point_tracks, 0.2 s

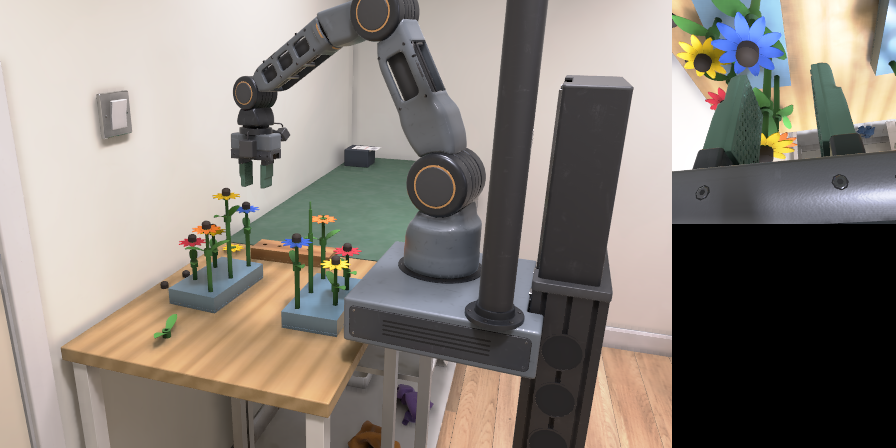R -174 -94 1250, -2 97 25, 94 10 -31, 36. Base. Camera 544, 1 -95 -31
0: (254.8, 124.6, 1.219)
1: (244.2, 178.9, 1.258)
2: (267.1, 181.0, 1.241)
base: (0.000, 0.000, 0.000)

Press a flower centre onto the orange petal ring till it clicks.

0: (231.0, 130.6, 1.245)
1: (220.4, 183.8, 1.280)
2: (240.9, 186.1, 1.263)
